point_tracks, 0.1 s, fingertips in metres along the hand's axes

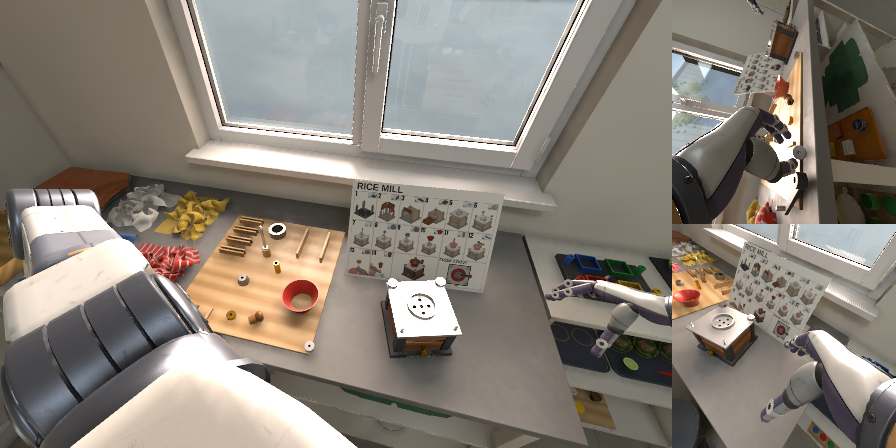R 469 191 567, -43 70 57, -17 -68 71, 96, tips 15 -12 123, 21 106 124, 4 106 125, -13 107 122, -28 104 102. L -400 273 732, 14 16 98, -95 29 9, 32, tips 15 -23 124, 24 -70 126, 6 -70 125, -10 -40 66, -22 -39 60. Base. Camera 754, 0 -72 -69
0: (635.1, 284.8, 0.499)
1: (597.1, 349.4, 0.526)
2: (552.2, 294.9, 0.609)
3 thumb: (0.015, -0.012, 0.123)
4 index: (0.021, 0.106, 0.124)
5 middle: (0.004, 0.106, 0.125)
6 ring: (-0.013, 0.107, 0.122)
7 little: (-0.028, 0.104, 0.102)
10: (139.3, 341.8, 0.615)
11: (168.3, 332.9, 0.734)
12: (186.7, 327.8, 0.729)
13 thumb: (0.015, -0.023, 0.124)
14 index: (0.024, -0.070, 0.126)
15 middle: (0.006, -0.070, 0.125)
16 ring: (-0.010, -0.040, 0.066)
17 little: (-0.022, -0.039, 0.060)
base: (0.000, 0.000, 0.000)

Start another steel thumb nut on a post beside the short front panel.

0: (635.2, 284.9, 0.499)
1: (597.1, 349.6, 0.526)
2: (552.1, 295.0, 0.608)
10: (140.5, 341.6, 0.617)
11: (169.0, 332.5, 0.737)
12: (187.5, 327.6, 0.732)
13 thumb: (0.016, -0.023, 0.124)
15 middle: (0.006, -0.071, 0.125)
